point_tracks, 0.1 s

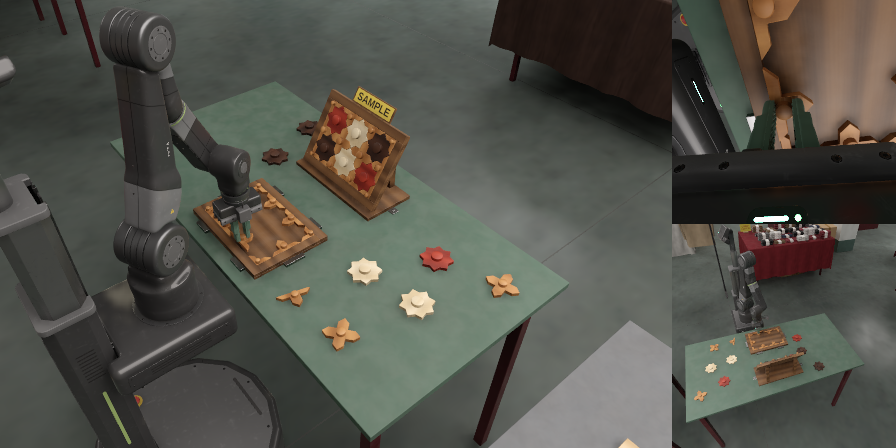R -242 27 1474, 0 74 67, 83 -37 41, 16. Base. Camera 1061, 0 -74 -67
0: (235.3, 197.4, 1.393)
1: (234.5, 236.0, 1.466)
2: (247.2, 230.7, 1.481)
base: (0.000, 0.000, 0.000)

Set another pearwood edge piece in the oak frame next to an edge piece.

0: (234.9, 197.8, 1.395)
1: (236.9, 235.2, 1.472)
2: (244.0, 232.2, 1.480)
